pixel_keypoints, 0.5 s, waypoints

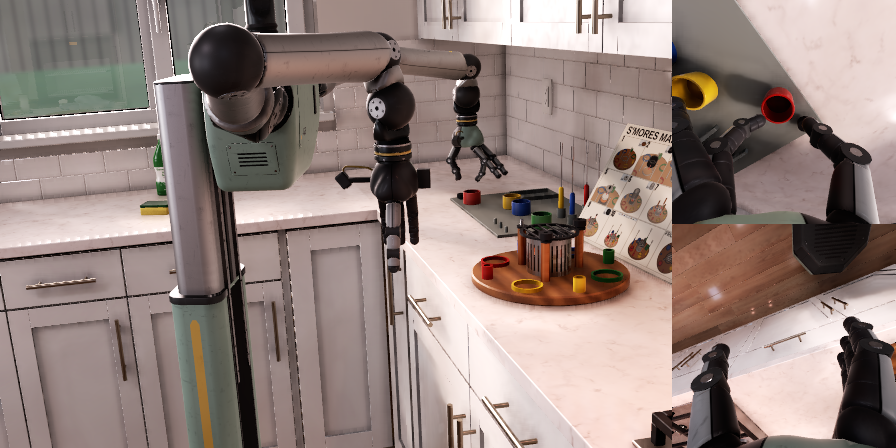R 101 40 1312, 6 96 25, 15 -26 95, 126, tips 0 -75 145, 23 74 147, 0 74 147, -23 74 147. L 382 -141 2318, 6 97 25, -83 -9 56, 42, tips 0 31 145, 23 -103 129, 0 -29 147, -23 -102 129. Base. Camera 573, -7 -96 -26

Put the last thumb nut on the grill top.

R557428500t500500500i500500500m500500500r500500500 L623378530612437527636438532t500500500i500501501m500500500r500500500 B500500500
